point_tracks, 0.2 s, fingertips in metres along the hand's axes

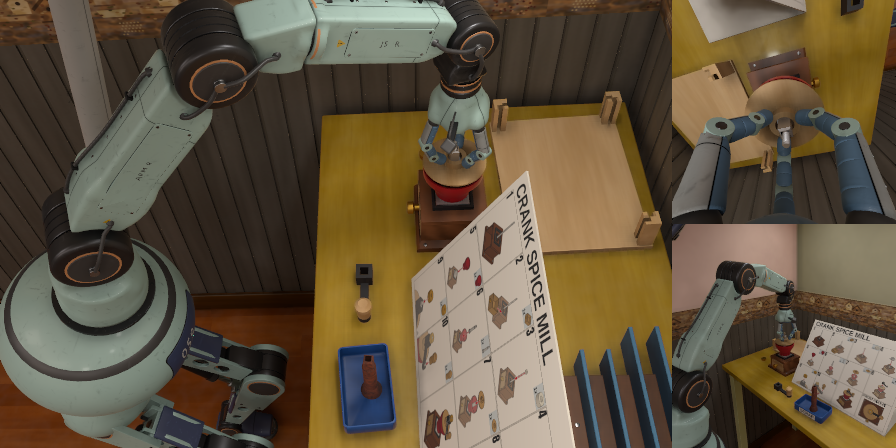R 192 -114 1233, 8 58 81, -71 -54 46, 31, tips 0 -23 147, 20 12 146, -20 12 147. Base. Camera 1925, -8 -58 -81
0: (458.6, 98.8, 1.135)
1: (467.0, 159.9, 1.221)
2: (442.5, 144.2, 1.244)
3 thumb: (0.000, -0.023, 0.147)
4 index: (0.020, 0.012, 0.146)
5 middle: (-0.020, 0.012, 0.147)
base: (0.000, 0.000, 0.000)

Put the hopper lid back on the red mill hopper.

0: (458.3, 102.6, 1.142)
1: (463.0, 160.8, 1.231)
2: (445.9, 149.8, 1.247)
3 thumb: (0.000, -0.018, 0.145)
4 index: (0.013, 0.008, 0.144)
5 middle: (-0.012, 0.007, 0.144)
